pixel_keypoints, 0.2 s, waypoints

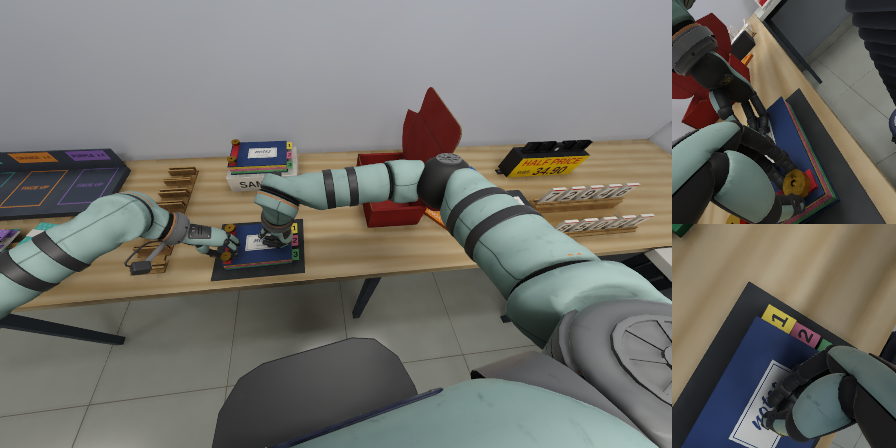R -179 34 566, -79 22 57, 58 55 59, 4, tips 13 31 105, 18 48 105, 3 47 105. L -266 74 537, -4 57 82, -95 22 -20, 15, tips 9 -26 104, 18 -55 105, 3 -51 104. Base. Camera 544, 4 -57 -82

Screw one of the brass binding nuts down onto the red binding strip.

R461506516423515506434526521t500500499i500501500m498529505 L368503500385545503394543496t501476491i499514495m501505498 B500500500
